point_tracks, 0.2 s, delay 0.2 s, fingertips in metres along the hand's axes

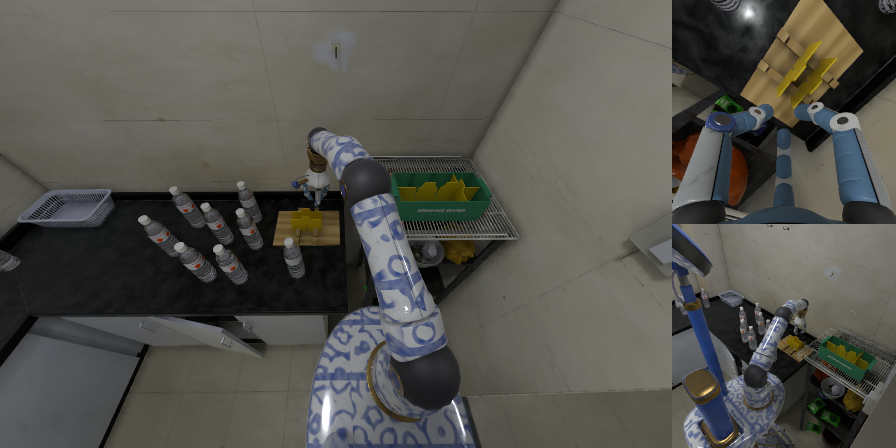R -78 -98 872, -11 62 78, -16 -78 60, 29, tips 0 -23 147, 19 11 147, -19 11 146. Base. Head 0 52. Camera 849, 0 -62 -78
0: (316.6, 173.6, 0.779)
1: (315.7, 202.5, 0.858)
2: (314.4, 193.5, 0.887)
3 thumb: (0.000, -0.023, 0.147)
4 index: (0.019, 0.011, 0.147)
5 middle: (-0.019, 0.011, 0.146)
base: (0.000, 0.000, 0.000)
head: (-0.001, 0.902)

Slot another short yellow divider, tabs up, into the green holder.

0: (304.7, 184.6, 0.827)
1: (303.5, 210.9, 0.905)
2: (304.2, 202.2, 0.935)
3 thumb: (0.000, -0.022, 0.147)
4 index: (0.019, 0.012, 0.147)
5 middle: (-0.019, 0.012, 0.146)
head: (-0.003, 0.901)
